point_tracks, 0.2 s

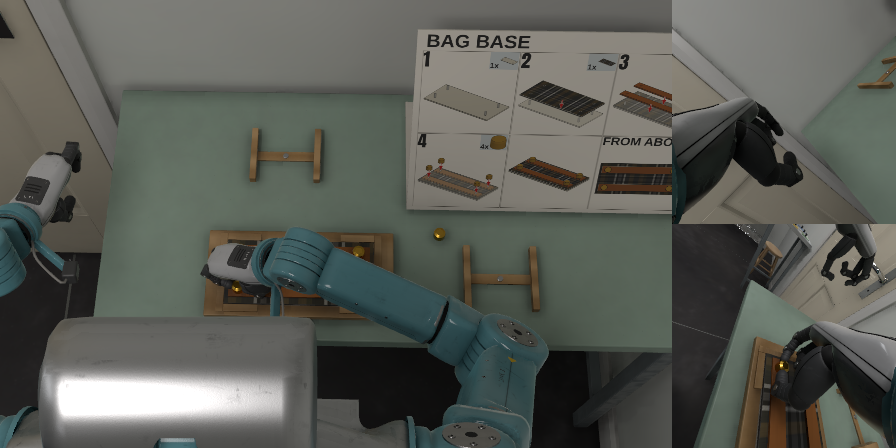R -142 93 1360, 1 39 92, -90 -41 18, 4, tips 16 33 107, 21 60 109, 7 45 69. L -374 -57 1321, 8 -3 100, -18 98 4, 19, tips 17 -23 106, 17 -70 108, 6 -43 74. Base. Camera 1310, -1 -39 -92
0: (229.6, 256.7, 1.250)
1: (245.7, 289.2, 1.358)
2: (231.5, 282.4, 1.362)
3: (0.016, 0.033, 0.107)
4: (0.021, 0.060, 0.109)
5: (0.007, 0.045, 0.069)
10: (39.8, 181.3, 1.201)
11: (71.4, 196.3, 1.322)
12: (75.9, 169.6, 1.320)
13: (0.017, -0.023, 0.106)
14: (0.017, -0.070, 0.108)
15: (0.006, -0.043, 0.074)
base: (0.000, 0.000, 0.000)

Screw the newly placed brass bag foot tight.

0: (229.3, 257.1, 1.250)
1: (244.4, 289.1, 1.359)
2: (232.5, 283.4, 1.362)
3: (0.020, 0.041, 0.103)
4: (0.020, 0.053, 0.105)
10: (39.8, 181.1, 1.201)
11: (71.4, 196.1, 1.321)
12: (75.9, 169.4, 1.320)
13: (0.017, -0.023, 0.107)
14: (0.017, -0.070, 0.107)
